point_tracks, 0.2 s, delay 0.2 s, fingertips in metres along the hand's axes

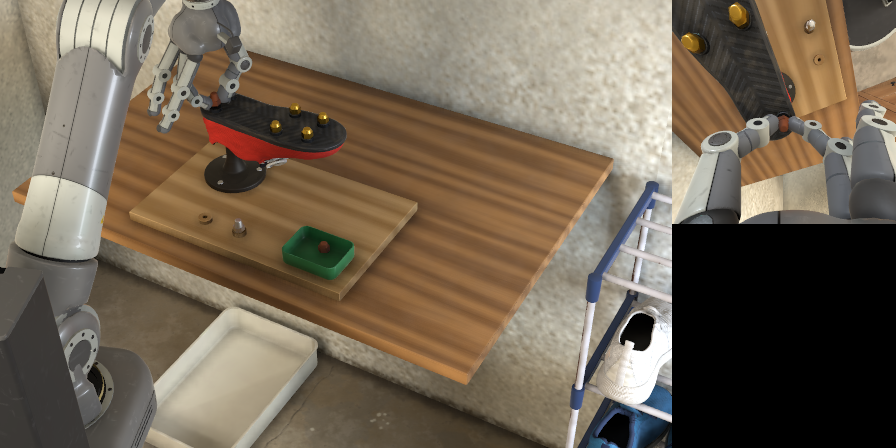R -203 -214 1862, 4 77 64, -85 36 -39, 10, tips 0 -19 174, 30 105 172, 0 14 177, -30 95 176. Camera 1211, -3 -77 -64
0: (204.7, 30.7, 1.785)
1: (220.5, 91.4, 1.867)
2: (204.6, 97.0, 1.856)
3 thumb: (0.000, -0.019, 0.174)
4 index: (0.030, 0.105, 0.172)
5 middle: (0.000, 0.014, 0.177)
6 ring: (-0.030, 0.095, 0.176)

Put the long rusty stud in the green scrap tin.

0: (204.4, 27.7, 1.782)
1: (217.7, 89.5, 1.862)
2: (207.0, 93.3, 1.855)
3 thumb: (0.000, 0.003, 0.164)
4 index: (0.030, 0.108, 0.171)
5 middle: (0.000, -0.020, 0.158)
6 ring: (-0.030, 0.094, 0.177)
